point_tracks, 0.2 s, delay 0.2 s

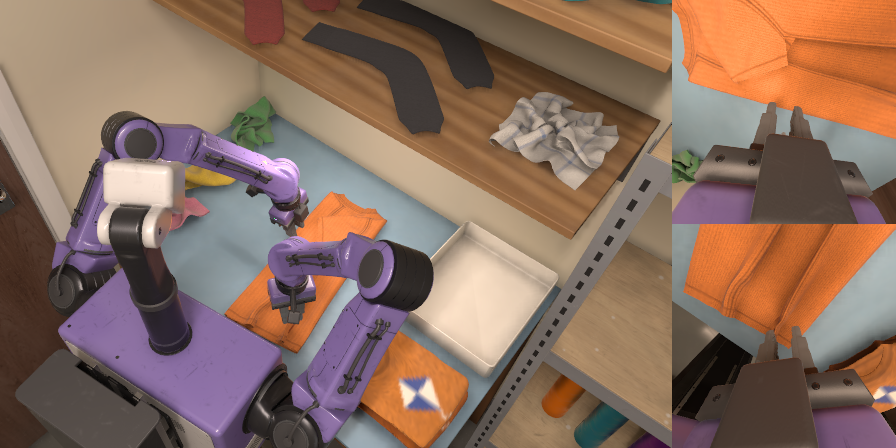R -100 203 1286, -6 65 76, 96 -17 23, 23. L -103 9 1438, 9 52 85, -51 76 -41, 23. Base. Camera 1189, 4 -64 -76
0: (290.7, 283.1, 1.194)
1: (281.1, 315.3, 1.281)
2: (299.8, 311.3, 1.291)
10: (286.2, 200.3, 1.336)
11: (289.3, 233.3, 1.429)
12: (298.5, 220.3, 1.446)
base: (0.000, 0.000, 0.000)

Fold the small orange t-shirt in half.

0: (293.3, 288.5, 1.187)
1: (284.8, 324.1, 1.268)
2: (303.5, 313.6, 1.288)
10: (261.9, 221.6, 1.290)
11: (262.5, 258.2, 1.375)
12: (273.9, 243.4, 1.400)
